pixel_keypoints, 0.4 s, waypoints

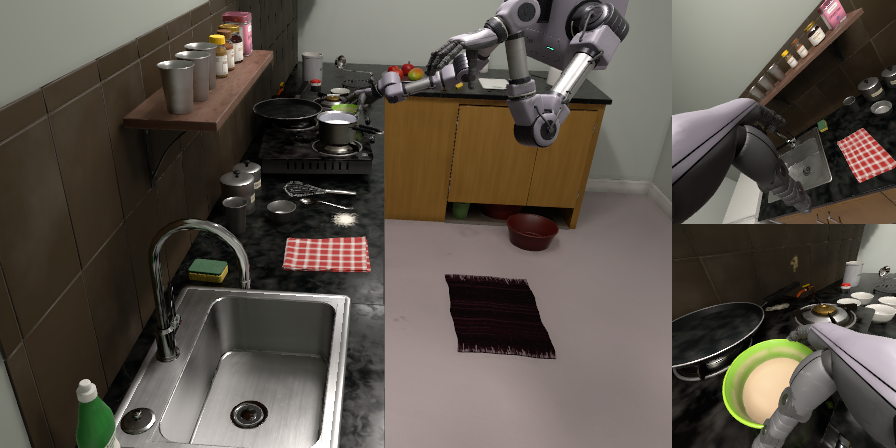R 57 -488 2521, -62 78 11, -41 -44 80, 96, tips 14 -27 116, 27 116 117, 5 109 123, -15 98 122, -40 105 101. L 286 -364 1454, -31 91 29, 94 24 24, 96, tips 15 12 123, 26 -105 124, 5 -106 125, -16 -106 122, -40 -102 103. Base. Camera 1762, 2 -88 -47

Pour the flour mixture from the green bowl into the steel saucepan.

R530295499519335499507323499t498523509i499487505m500489501r501486501l500500500 L631209500633291500592271500 B500500500
